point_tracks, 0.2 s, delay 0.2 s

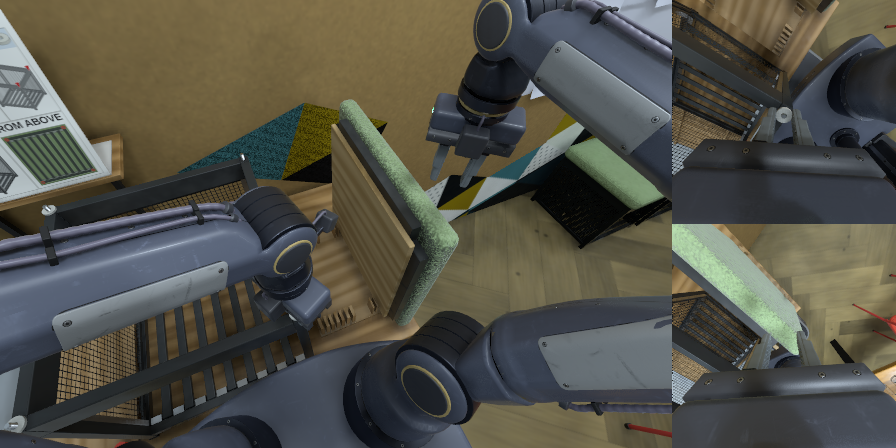R 182 -79 489, -1 55 83, 95 26 -16, 36. L -63 136 484, 0 58 82, 77 53 -37, 22. Base. Camera 880, 0 -58 -82
0: (479.9, 108.3, 0.389)
1: (432.0, 169.5, 0.494)
2: (467.7, 177.6, 0.485)
10: (285.1, 276.1, 0.386)
11: (304.8, 318.0, 0.476)
12: (285.5, 301.1, 0.492)
base: (0.000, 0.000, 0.000)

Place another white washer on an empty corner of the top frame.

10: (286.2, 279.3, 0.394)
11: (303.9, 318.7, 0.485)
12: (287.6, 304.4, 0.499)
